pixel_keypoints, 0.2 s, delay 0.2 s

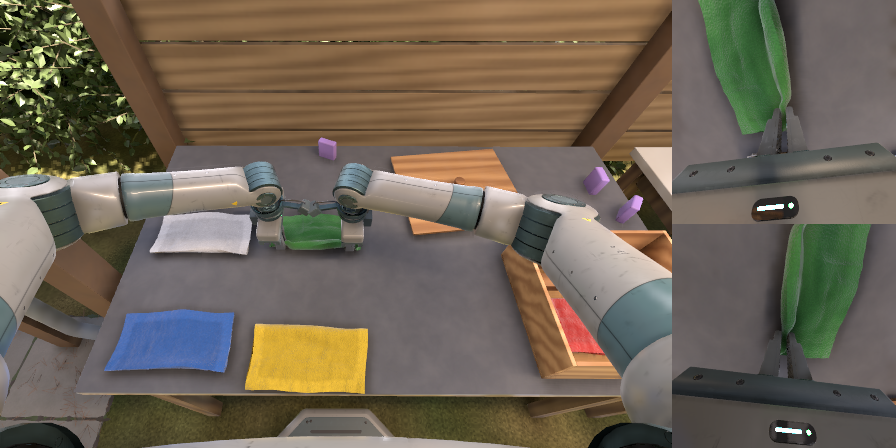R 35 52 870, 0 48 88, 1 -88 48, 11. L -145 48 872, 0 48 88, -1 88 -48, 9. Base. Head 0 54. Camera 756, 0 -58 -81

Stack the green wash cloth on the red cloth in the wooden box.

R514493505512532507512520503 L437491506444530507444519503 B500500500 E499500
